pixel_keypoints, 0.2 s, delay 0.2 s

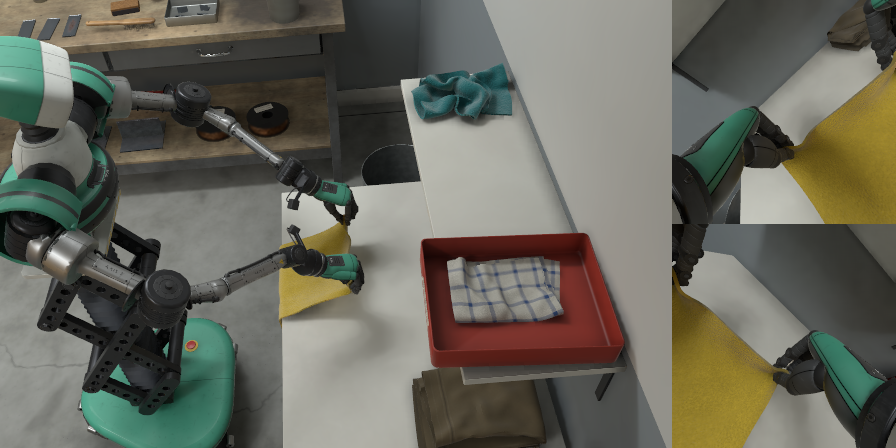R 40 149 1690, 26 62 74, 93 -35 -4, 0, tips 18 39 125, 25 51 126, 3 46 125, -12 47 122, -27 49 110. L 27 -10 1828, 27 66 70, -96 10 27, 0, tips 15 -39 126, 21 -52 126, 4 -52 126, -12 -47 122, -27 -49 109. Base. Camera 2241, -6 -67 -74

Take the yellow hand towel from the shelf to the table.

R503544500t500521492i495486494m501495498l500500500 L497448500t502475490i499514495m501507497r500499500l500499500 B558500501
